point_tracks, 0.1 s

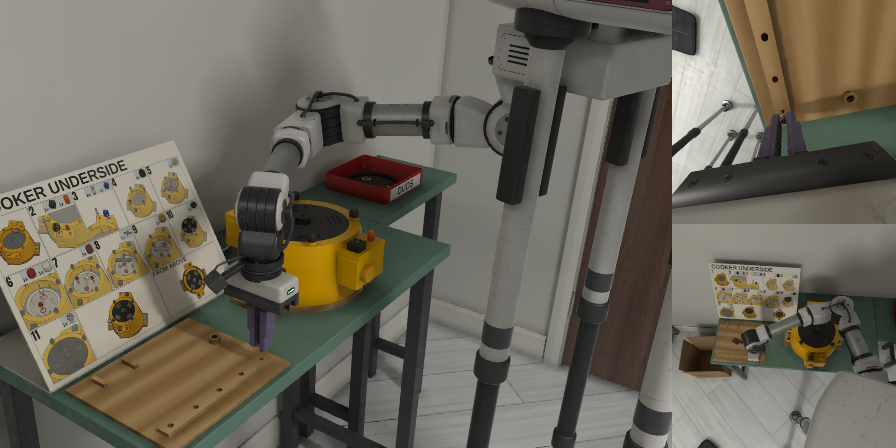R -119 183 1144, -4 91 40, -84 -25 49, 9. Base. Camera 1447, 4 -91 -41
0: (260.0, 271.2, 1.096)
1: (267.2, 341.5, 1.137)
2: (252.7, 335.5, 1.151)
base: (0.000, 0.000, 0.000)

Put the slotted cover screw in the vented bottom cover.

0: (262.8, 237.5, 1.086)
1: (268.1, 308.5, 1.131)
2: (257.3, 305.1, 1.139)
